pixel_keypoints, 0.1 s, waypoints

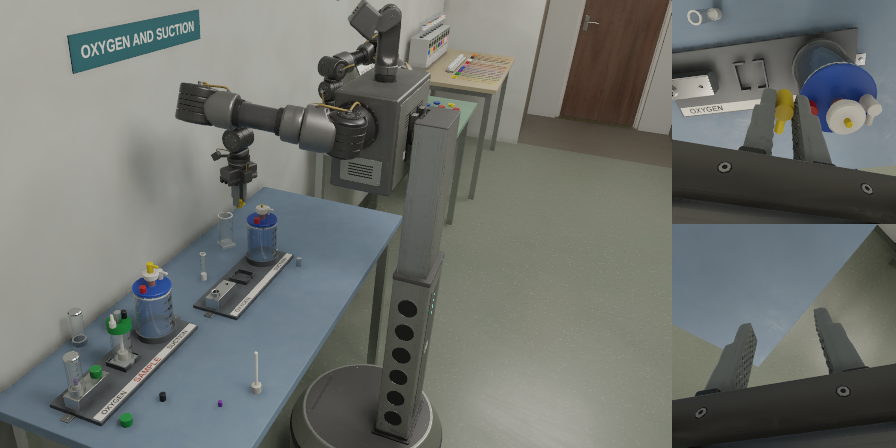R -27 -302 2258, -5 89 46, -46 -43 78, 52. L -303 -71 1867, -6 88 46, 66 -31 69, 16. Base. Camera 1052, 6 -89 -46

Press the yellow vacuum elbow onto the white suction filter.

R493334500 L412402505414453502410456507 B500500500
